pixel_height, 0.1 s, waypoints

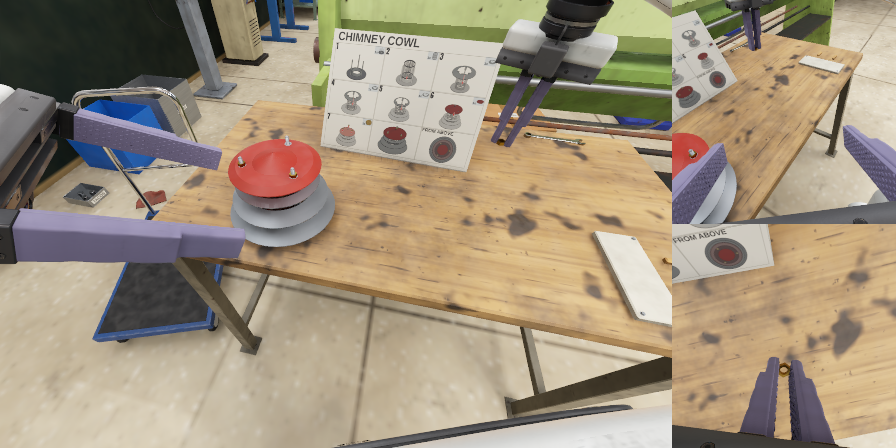R 311 277 449, 0 100 4, 82 3 -57, 12. L -114 175 189, 79 52 31, 41 -8 -91, 128. Base. Camera 473, 0 76 65, 100 0 0

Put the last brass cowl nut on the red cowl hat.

R502135197500502500496 L214191298 B500500569
